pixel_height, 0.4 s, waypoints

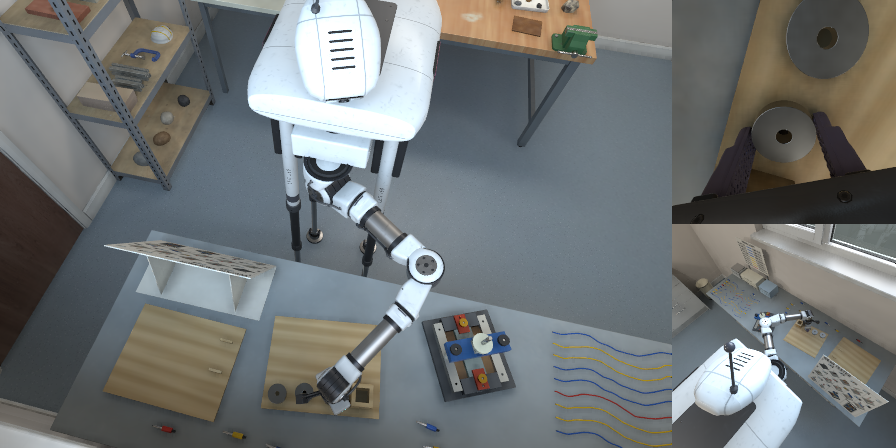R 25 1260 136, 0 100 0, -49 0 87, 53. Base. Camera 1284, 3 87 49, 100 -3 0

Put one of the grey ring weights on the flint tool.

R331394039500500500490 B500500500
